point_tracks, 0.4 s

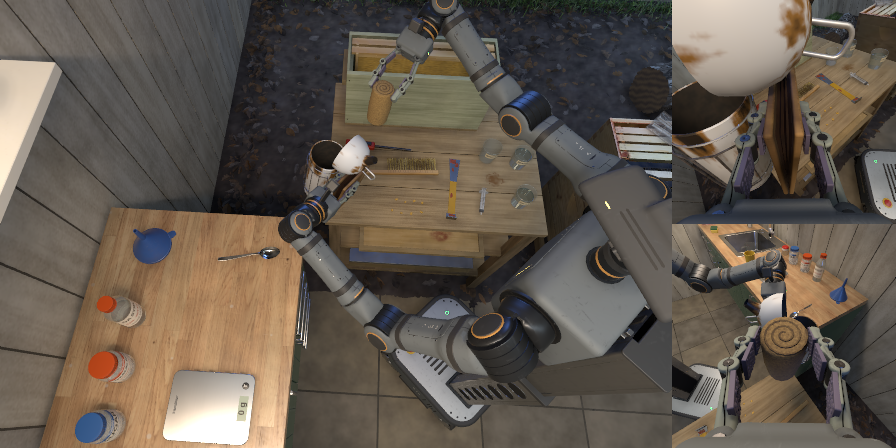R 119 -329 1014, -57 81 11, -79 -58 20, 54. L 31 -113 1133, 56 -53 64, 75 66 -11, 30. Camera 1207, 0 -39 -92
0: (413.7, 44.3, 1.001)
1: (396.8, 94.8, 1.007)
2: (372.1, 79.1, 1.021)
10: (320.9, 203.4, 1.056)
11: (353.4, 187.3, 1.131)
12: (339.6, 175.5, 1.136)

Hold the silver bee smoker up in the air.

0: (414.0, 44.2, 1.001)
1: (396.2, 94.2, 1.007)
2: (373.2, 79.6, 1.020)
10: (333.5, 177.2, 1.068)
11: (374.4, 172.4, 1.119)
12: (367.8, 159.0, 1.126)
